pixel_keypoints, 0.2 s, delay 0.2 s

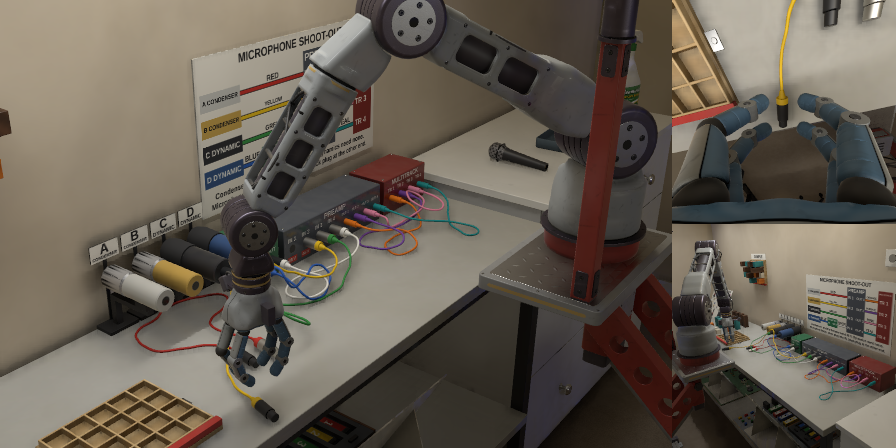R -129 232 1414, 1 91 41, 79 -26 56, 30, tips 19 -23 146, 18 23 146, -18 23 147, -18 -23 146. Base. Camera 866, 0 -91 -41

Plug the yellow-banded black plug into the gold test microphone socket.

R418656510410759511433743509t500502500i500498500m500498500r500502500
